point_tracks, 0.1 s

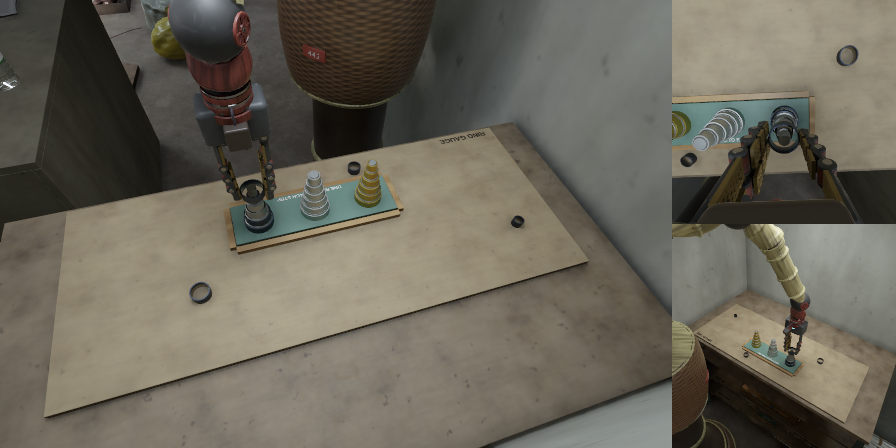R -143 -65 648, -2 56 83, -96 22 -18, 40. Camera 635, 3 -56 -83
0: (236.6, 130.9, 0.548)
1: (267.8, 181.1, 0.653)
2: (232.3, 188.5, 0.642)

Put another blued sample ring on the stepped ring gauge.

0: (237.9, 136.4, 0.557)
1: (265.7, 186.0, 0.661)
2: (235.9, 192.1, 0.652)
